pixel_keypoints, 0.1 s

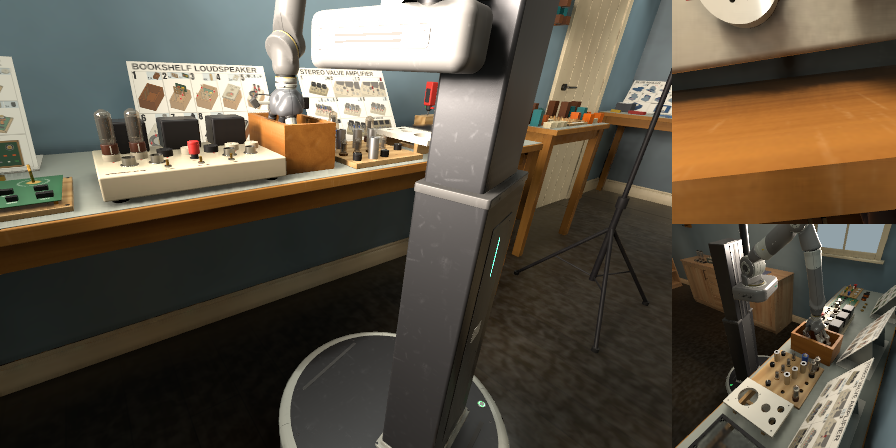R -144 -215 1034, -4 90 42, -39 -41 82, 47, tips 0 -36 176, 30 95 174, 0 34 178, -30 66 182. Base. Camera 1086, 4 -91 -41

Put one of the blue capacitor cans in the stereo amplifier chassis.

R450328501454394505448387498t500506500i500530483m500501500r500558475 B500500500
